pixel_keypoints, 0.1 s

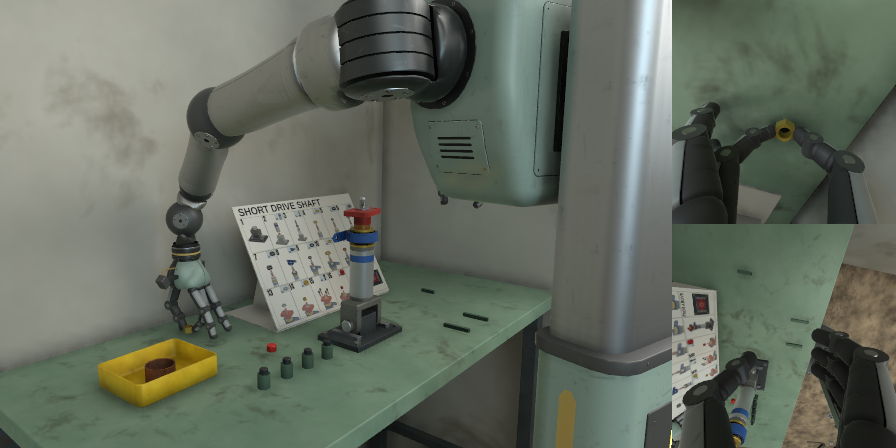R 301 -59 1271, -1 99 16, 90 7 -42, 63, tips 0 -41 144, 23 40 146, 0 40 146, -23 39 147. L -320 219 1159, 0 99 15, -92 -6 39, 16, tips 0 19 144, 23 -78 145, 0 -15 146, -23 -84 143. Base. Camera 423, 0 -99 -16

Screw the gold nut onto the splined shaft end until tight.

R626386500606460501643463499t500500500i500500500m500500500r500500500 L354550496353629493362631498t500486495i500500500m500520490r500495496 B500500500
